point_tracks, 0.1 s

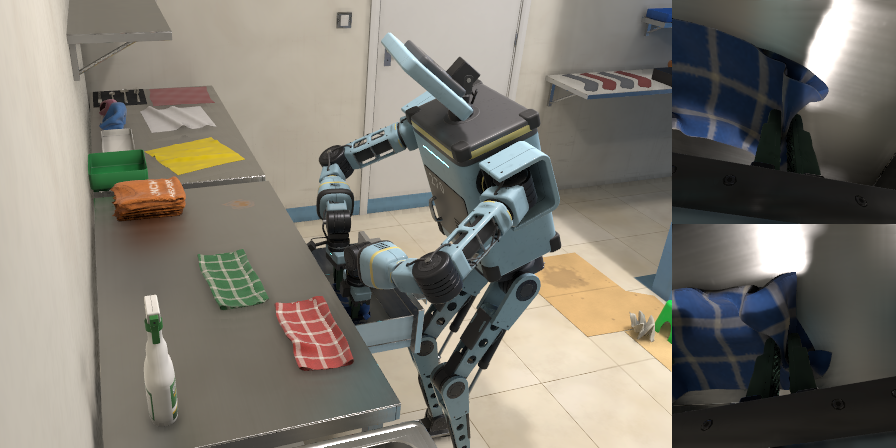R 8 188 2074, 1 94 34, -32 -32 89, 10. L 50 256 1948, -8 81 58, 30 57 -76, 8. Base. Camera 1887, 3 -89 -46
0: (337.4, 247.8, 2.033)
1: (339.2, 285.7, 2.061)
2: (336.0, 281.7, 2.087)
10: (356.4, 279.6, 1.879)
11: (353.9, 314.4, 1.938)
12: (350.8, 308.0, 1.959)
base: (0.000, 0.000, 0.000)

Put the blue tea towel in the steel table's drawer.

0: (337.4, 249.2, 2.035)
1: (338.9, 286.7, 2.065)
2: (336.2, 283.4, 2.087)
10: (356.2, 280.8, 1.883)
11: (353.7, 315.6, 1.940)
12: (350.8, 309.5, 1.961)
